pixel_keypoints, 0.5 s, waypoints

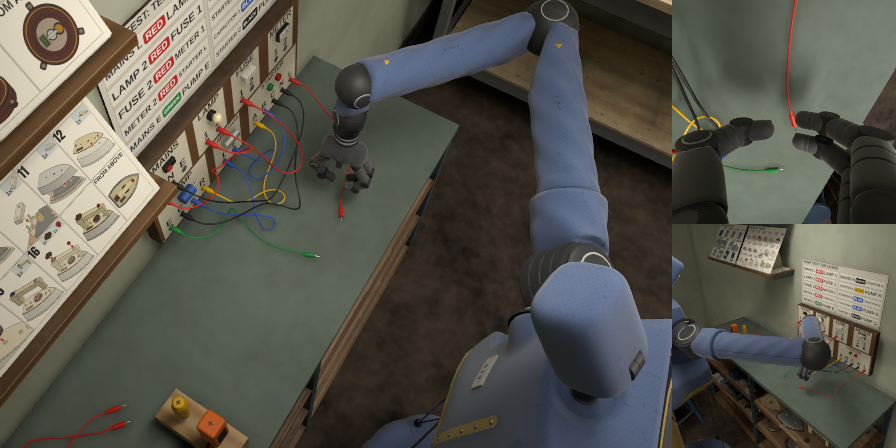R 9 -109 1654, -8 51 86, 95 30 -8, 23, tips 0 -23 159, 15 22 160, -15 22 160. Base. Camera 1489, 7 -48 -87

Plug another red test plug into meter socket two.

R510437501498475500514475505t500500500i500500500m500500500 B500500500
